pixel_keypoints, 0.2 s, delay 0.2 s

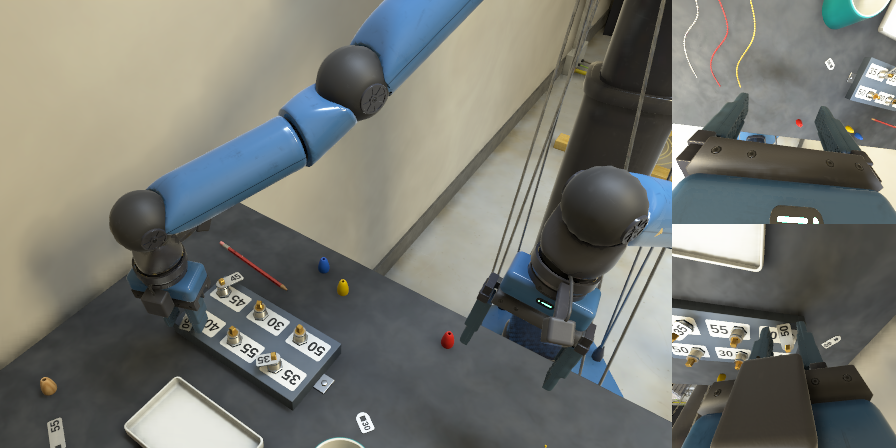R -225 141 871, 4 65 76, -96 -18 20, 36. L 206 152 685, -21 76 62, -85 -45 27, 94. Camera 1602, 0 -73 -68

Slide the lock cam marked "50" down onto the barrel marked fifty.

R330573505368647505334636505 L717585500
